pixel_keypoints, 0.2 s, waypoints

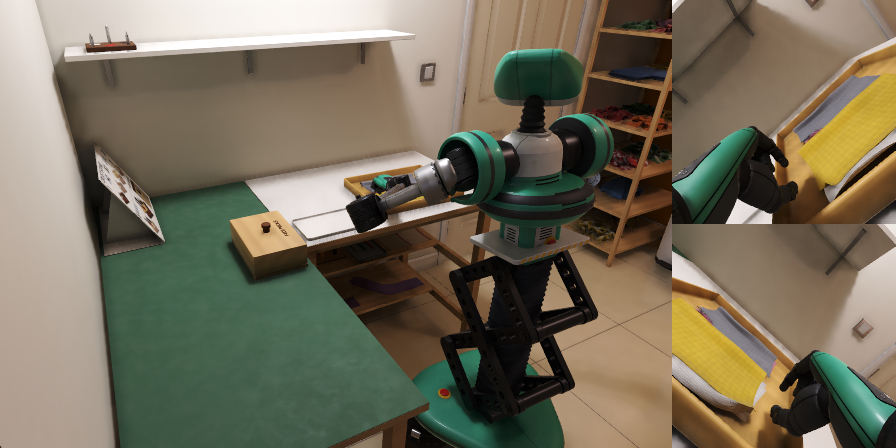R 444 -173 1932, -22 56 80, -49 -77 41, 11, tips 15 28 124, 15 65 125, 7 44 74, -10 40 66, -21 39 59. L 179 -111 1828, -23 56 80, 26 82 -51, 12, tips 15 -28 124, 15 -66 125, 7 -44 74, -10 -40 66, -22 -39 60. Base. Camera 815, 0 -88 -47

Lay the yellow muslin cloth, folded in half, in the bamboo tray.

R619403499608435500605430497t500499500i500500500m500500500r500500499l500500499 L552422497546459494542447498t499501500i500500500m500500500r500500499l500500500 B500500500
